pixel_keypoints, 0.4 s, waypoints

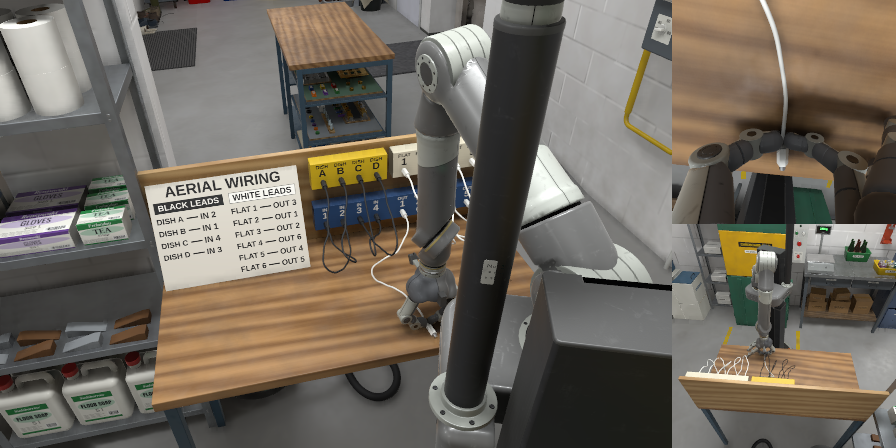R 224 243 1235, 5 80 60, 96 -21 21, 0, tips 0 -14 159, 30 125 157, 0 10 161, -30 125 157. Base. Camera 944, -4 -80 -59

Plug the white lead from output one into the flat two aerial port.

R594580487588636488592634487t500503498i500494505m500494497r500494505 B500500500
